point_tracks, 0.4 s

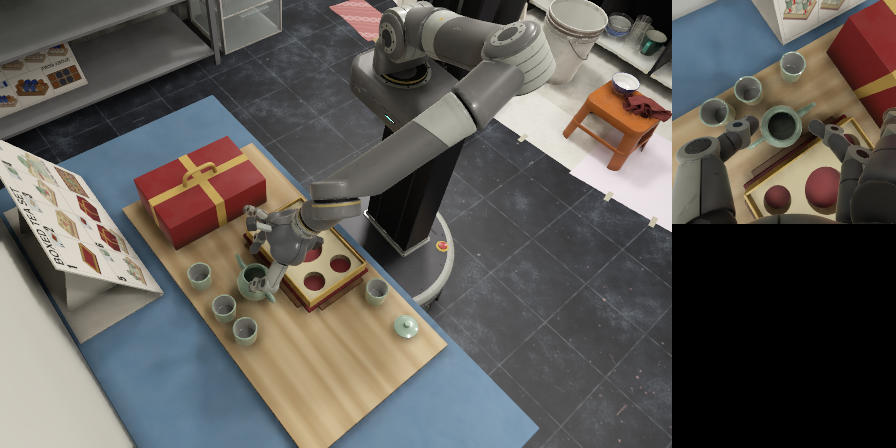R -167 86 1128, -60 47 65, -7 -83 55, 67, tips 0 -46 176, 30 124 157, 0 44 178, -30 124 157. Camera 1909, 8 -58 -81
0: (286.7, 238.1, 1.050)
1: (255.4, 282.5, 1.104)
2: (256.0, 246.2, 1.151)
3: (0.000, -0.046, 0.176)
4: (0.030, 0.124, 0.157)
5: (0.000, 0.044, 0.178)
6: (-0.030, 0.124, 0.157)

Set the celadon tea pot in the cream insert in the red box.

0: (286.8, 240.9, 1.057)
1: (255.7, 285.1, 1.110)
2: (256.2, 248.6, 1.159)
3: (0.000, -0.046, 0.175)
4: (0.030, 0.125, 0.157)
